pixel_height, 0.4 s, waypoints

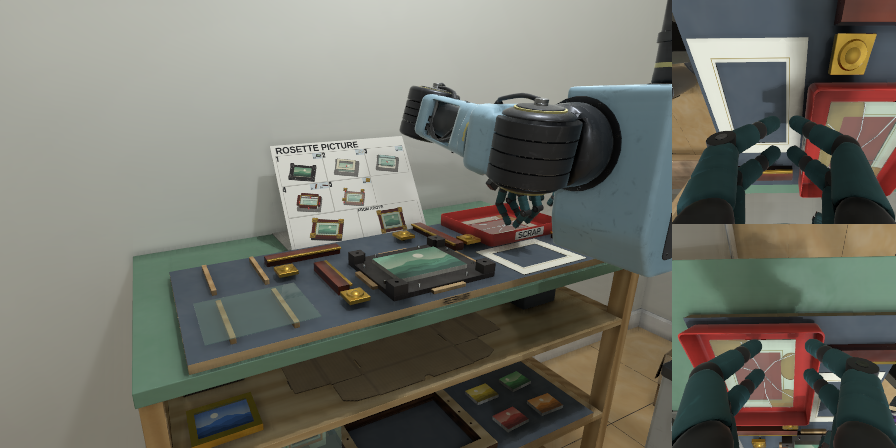R 583 313 1161, -14 99 -5, 41 1 -91, 44, tips 19 -30 131, 19 30 131, -19 30 131, -19 -30 131. L 436 319 990, 13 99 7, -41 -1 91, 8, tips 19 13 130, 19 -12 129, -19 -11 129, -19 11 129. Base. Camera 416, -1 31 95, 100 2 0

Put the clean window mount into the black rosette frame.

R567199108505500485499t500500500i500499500m500500500r500500500 L552236084493501513507t500503501i500496502m500495502r500505502 B500500500
